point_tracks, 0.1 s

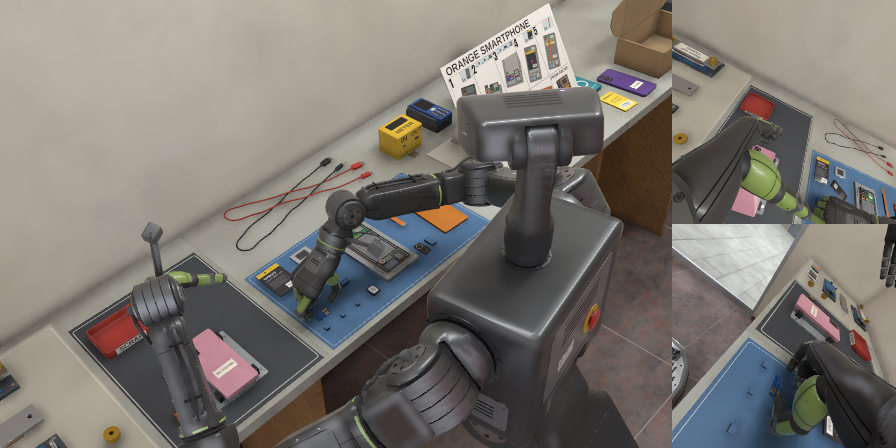R -30 177 1530, 8 75 66, -72 50 -48, 26, tips 16 18 107, 16 76 108, 7 44 74, -10 40 66, -21 39 59. L -247 101 1312, 52 -6 85, 84 -14 -52, 96, tips 15 12 123, 21 -106 124, 4 -106 125, -13 -107 122, -28 -104 102. Base. Camera 1148, -8 -75 -66
0: (314.4, 268.1, 1.451)
1: (328.4, 303.6, 1.541)
2: (311.7, 316.2, 1.519)
3: (0.016, 0.018, 0.107)
4: (0.016, 0.076, 0.108)
5: (0.007, 0.044, 0.074)
6: (-0.010, 0.040, 0.066)
7: (-0.021, 0.039, 0.059)
10: (142.9, 289.9, 1.209)
11: (218.7, 277.2, 1.281)
12: (169.2, 284.1, 1.342)
13: (0.015, 0.012, 0.123)
14: (0.021, -0.106, 0.124)
15: (0.004, -0.106, 0.125)
16: (-0.013, -0.107, 0.122)
17: (-0.028, -0.104, 0.102)
base: (0.000, 0.000, 0.000)

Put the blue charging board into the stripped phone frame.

0: (314.4, 268.8, 1.452)
1: (328.5, 304.3, 1.542)
2: (311.7, 316.9, 1.520)
3: (0.016, 0.019, 0.107)
5: (0.007, 0.044, 0.073)
10: (142.8, 289.9, 1.209)
11: (218.7, 277.2, 1.282)
12: (169.2, 284.2, 1.342)
